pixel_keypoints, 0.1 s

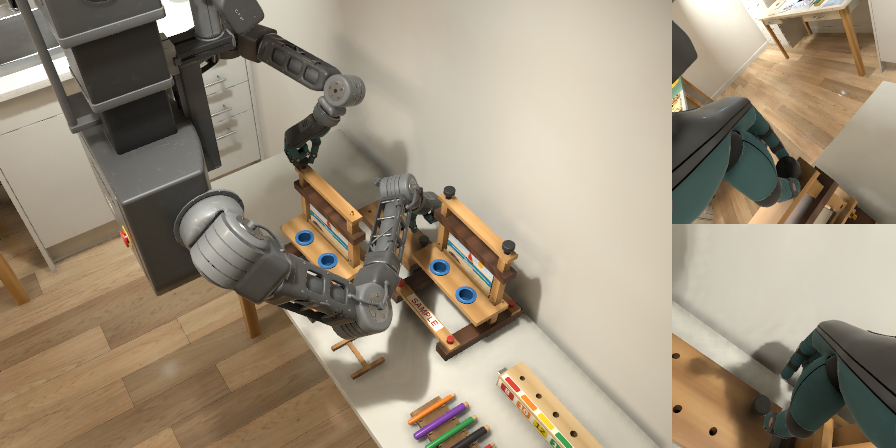R 228 -1 1696, 3 68 73, 81 -44 38, 27, tips 15 18 124, 15 76 125, 6 43 74, -10 40 66. L -80 -156 1578, 3 68 74, 98 -17 12, 12, tips 15 -29 124, 15 -66 125, 7 -45 63, -11 -43 55. Base. Camera 1366, -3 -68 -73

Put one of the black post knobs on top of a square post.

R590461515579515513594501515t500500500i500500500m500500500r500500500 L463345500471403500462404500t501487496i502513496m500500500r500500500 B500500500
